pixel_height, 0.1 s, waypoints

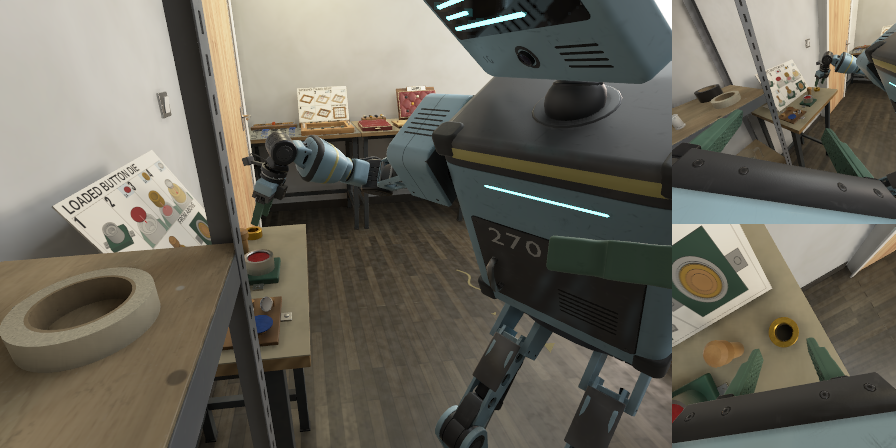R -231 382 949, -39 92 7, 19 1 98, 62. L 174 135 228, -74 16 66, 65 42 63, 110. Base. Camera 449, -2 40 92, 100 5 0

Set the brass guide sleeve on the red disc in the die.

R257215063500504500500 L587258314 B500500500
